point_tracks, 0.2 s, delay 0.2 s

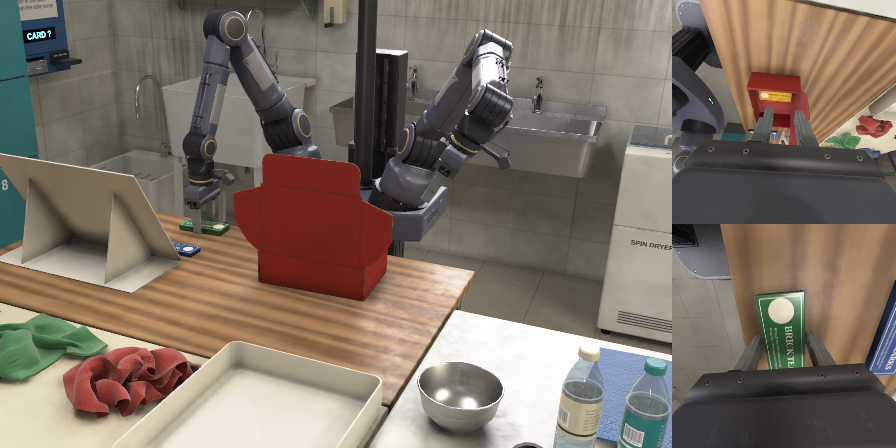R -360 3 2008, -1 93 37, -34 34 -88, 61. L 198 -65 1546, -47 75 47, -35 34 -87, 30. Base. Camera 751, 2 -93 -36
0: (200.7, 182.3, 1.964)
1: (210.3, 219.0, 2.044)
2: (195.6, 229.2, 1.973)
10: (460.5, 146.9, 1.489)
11: (426.3, 195.9, 1.524)
12: (432.0, 188.7, 1.568)
base: (0.000, 0.000, 0.000)

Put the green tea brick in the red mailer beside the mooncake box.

0: (200.3, 178.0, 1.960)
1: (208.9, 215.6, 2.035)
2: (196.1, 224.3, 1.973)
10: (460.5, 147.0, 1.489)
11: (426.3, 196.0, 1.524)
12: (431.9, 188.7, 1.568)
